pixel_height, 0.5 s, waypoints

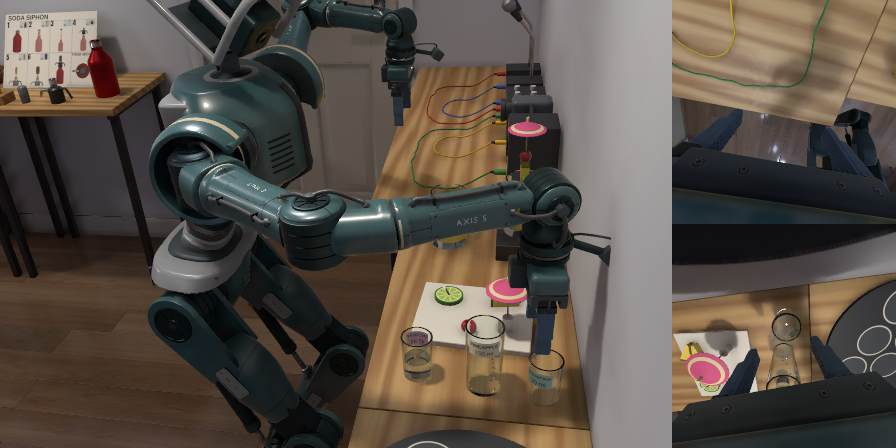R 237 614 758, -1 100 0, -11 -1 -99, 71. L 114 560 1531, 0 100 0, -24 0 -97, 110. Base. Camera 742, -4 49 87, 100 8 0

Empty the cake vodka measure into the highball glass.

R460294161499494503500 L402111182 B500500500
